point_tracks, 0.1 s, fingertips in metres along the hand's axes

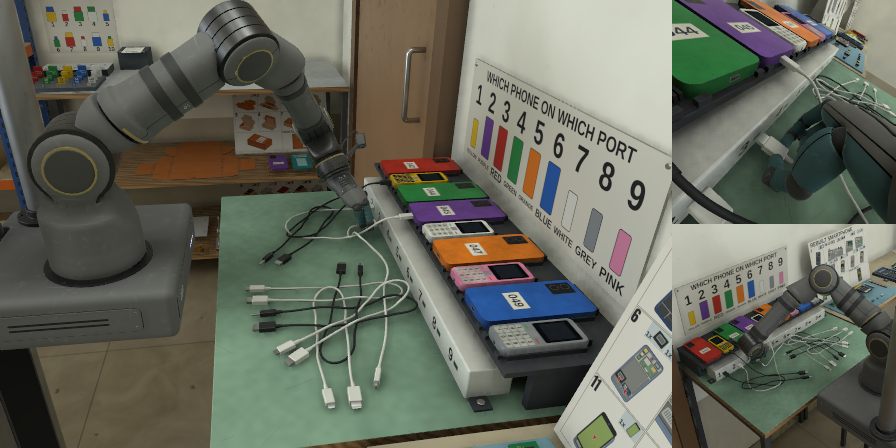R 59 6 1035, 33 78 53, 28 45 -85, 6, tips 16 25 91, 15 50 92, 5 38 53. Base. Camera 502, 1 -89 -46
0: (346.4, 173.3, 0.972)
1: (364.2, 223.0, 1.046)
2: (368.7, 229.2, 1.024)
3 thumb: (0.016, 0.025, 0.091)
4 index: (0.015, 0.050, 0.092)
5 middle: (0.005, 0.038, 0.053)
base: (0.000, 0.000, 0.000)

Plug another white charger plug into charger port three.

0: (349.6, 173.1, 0.973)
1: (367.6, 223.5, 1.044)
2: (371.2, 228.3, 1.028)
3 thumb: (0.016, 0.032, 0.088)
4 index: (0.016, 0.042, 0.089)
